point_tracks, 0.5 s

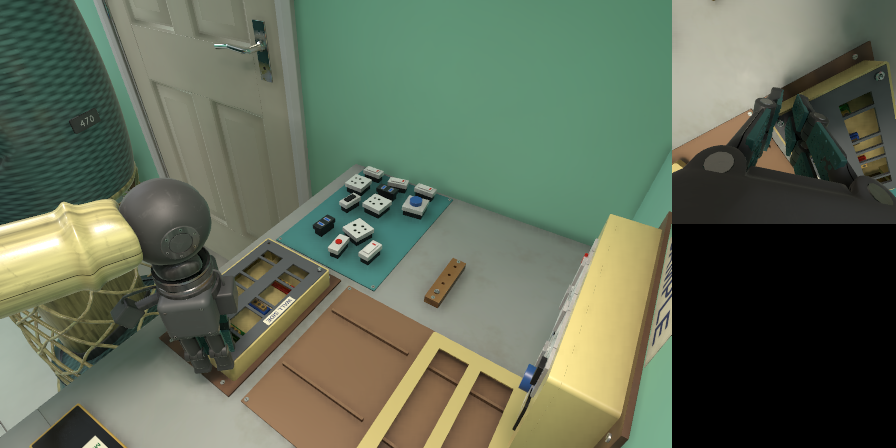R -167 175 554, 1 77 64, -14 -63 76, 16. Camera 1321, -4 -77 -64
0: (191.4, 293.2, 0.477)
1: (211.3, 362.9, 0.540)
2: (213.7, 340.1, 0.567)

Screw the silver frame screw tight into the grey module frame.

0: (196.9, 287.7, 0.487)
1: (211.6, 349.7, 0.559)
2: (222.5, 339.4, 0.571)
